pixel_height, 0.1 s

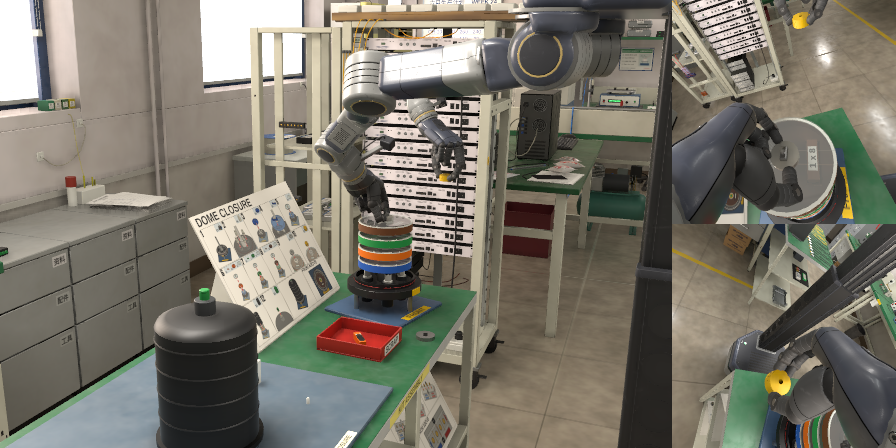R 274 324 1762, 0 100 0, 71 0 -70, 24, tips 15 25 124, 24 64 125, 6 64 125, -10 43 56, -22 42 51. L 114 400 1593, 36 93 -10, -24 -1 -97, 19, tips 18 -23 107, 17 -69 108, 7 -44 65, -10 -42 58, -22 -41 53. Base. Camera 611, 0 25 97, 100 0 0

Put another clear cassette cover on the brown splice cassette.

R445173287500500500485t502517496i498489496m500494498r500500500l500500500 L385220210500500500505t499504500i500496500m500500499r500500499l500500500 B500500500
